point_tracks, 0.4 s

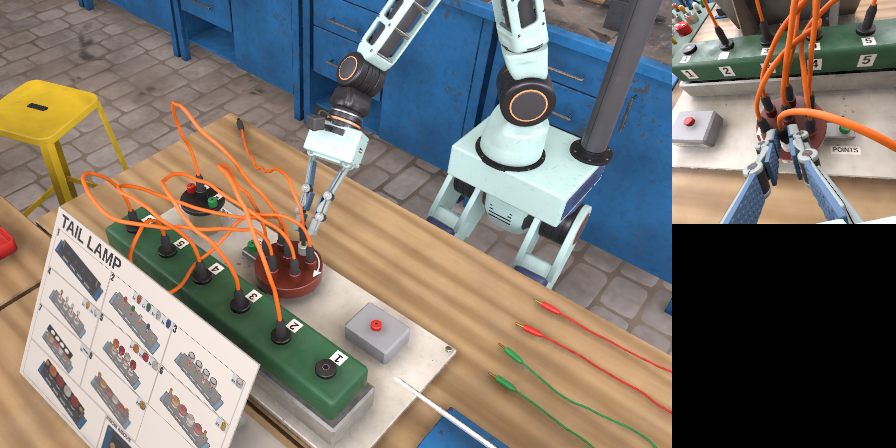R -51 -2 1158, -34 94 1, -90 -33 29, 14. Base. Camera 905, 2 -73 -68
0: (329.4, 158.8, 1.157)
1: (315.0, 224.9, 1.154)
2: (298.3, 218.7, 1.163)
base: (0.000, 0.000, 0.000)

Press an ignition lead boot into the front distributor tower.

0: (329.2, 160.7, 1.161)
1: (311.4, 225.3, 1.159)
2: (301.6, 221.7, 1.165)
